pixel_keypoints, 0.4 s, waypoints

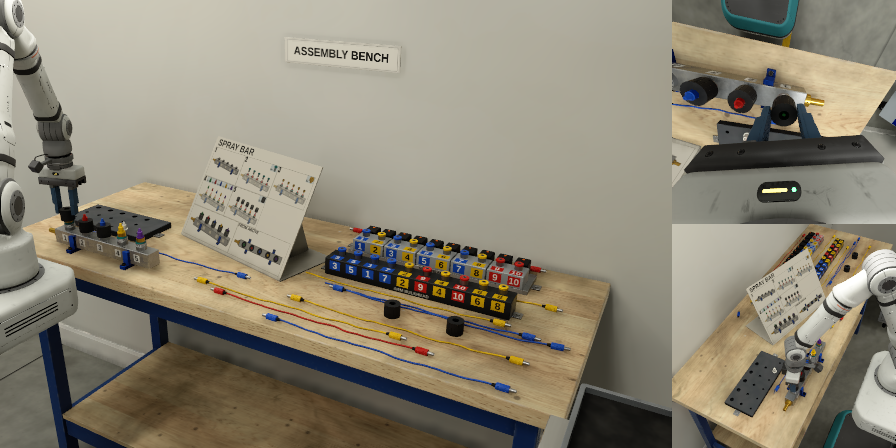R -725 -40 1759, -1 93 37, -98 -9 20, 36. Base. Camera 741, 1 -93 -38

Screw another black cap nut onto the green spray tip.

R227420503240485503225482502 B500500500
